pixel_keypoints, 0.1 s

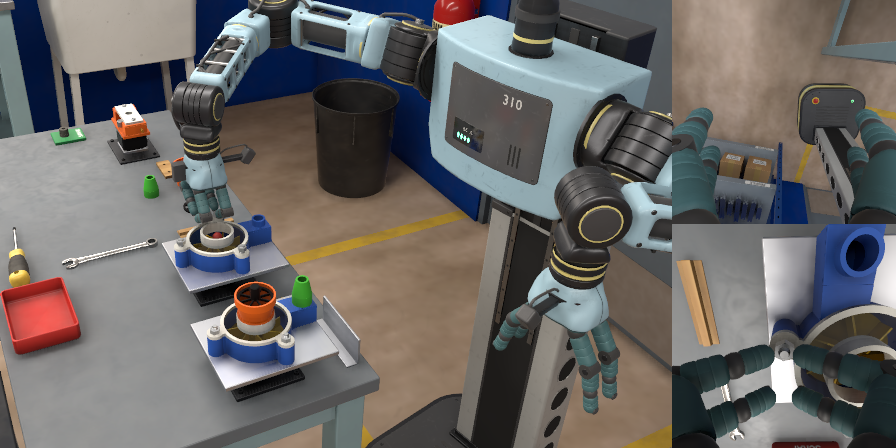R -226 -7 1363, -3 84 54, 45 50 -74, 12, tips 19 -14 109, 19 14 109, -19 14 109, -19 -14 109. L 261 167 930, -3 84 54, -64 -43 63, 112, tips 19 66 131, 19 -66 131, -19 -66 131, -19 66 131. Base. Camera 1682, 3 -84 -54

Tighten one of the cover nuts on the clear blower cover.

R367404500369488498374499501t500500500i500500500m500500500r500500500 L734587500672663500762753500 B500500500
